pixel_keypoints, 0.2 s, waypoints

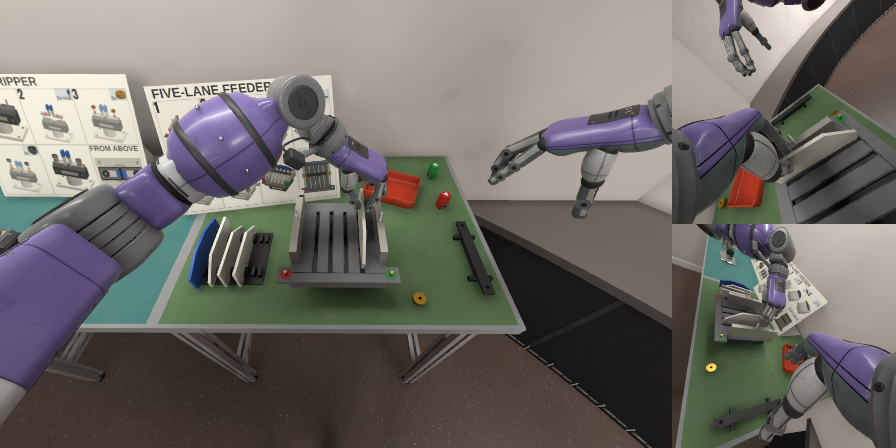R 303 -48 390, 0 64 76, -76 -50 41, 96, tips 15 -12 123, 21 106 124, 4 106 125, -13 107 122. L 51 -39 500, 2 62 79, -100 0 3, 1, tips 15 -39 124, 23 -54 125, 6 -54 125, -11 -43 56. Base. Head 0 50. Camera 503, 0 -64 -76

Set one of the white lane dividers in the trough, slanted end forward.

R759336500742478497659428500 L528404529521477523528477524t502480492i499510496m499509495r500500500 B500500500
